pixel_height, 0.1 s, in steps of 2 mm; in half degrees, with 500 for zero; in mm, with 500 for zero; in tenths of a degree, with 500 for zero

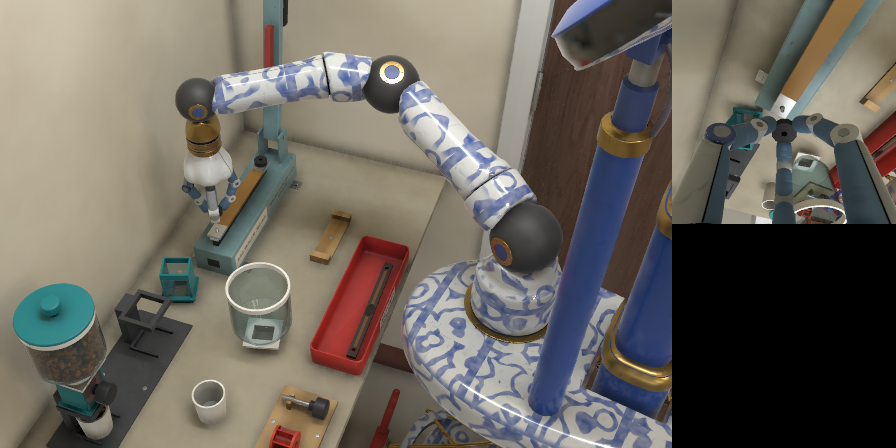R -239 1089 1132, 0 100 -1, 94 0 -35, 22, tips 0 -18 146, 16 10 146, -17 10 146. Base. Camera 2022, -1 71 71, 100 1 0

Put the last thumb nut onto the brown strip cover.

R213214457500500500485t500511494i484491492m516491492 B500500500
